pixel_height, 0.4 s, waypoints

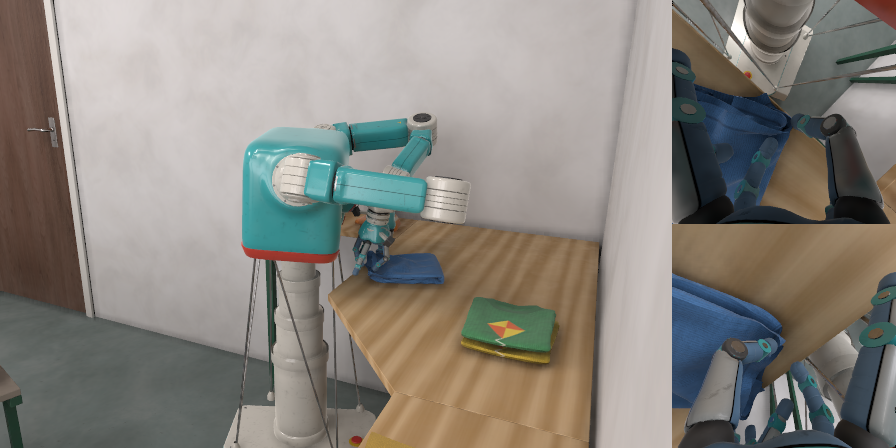R 89 521 1399, -15 99 7, -90 -16 41, 24, tips 0 -18 123, 97 0 108, 0 19 123, -96 0 108. L 109 517 1535, -26 96 10, -87 -27 41, 24, tips 0 19 123, 96 0 108, 0 -18 123, -94 0 110. Base. Camera 564, 0 28 96, 100 0 0

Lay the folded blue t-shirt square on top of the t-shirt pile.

R380253085499498497508t500495500i499500500m500504500r501500500 L385231087500490496508t500504500i500500500m500495500r497500497 B500500500
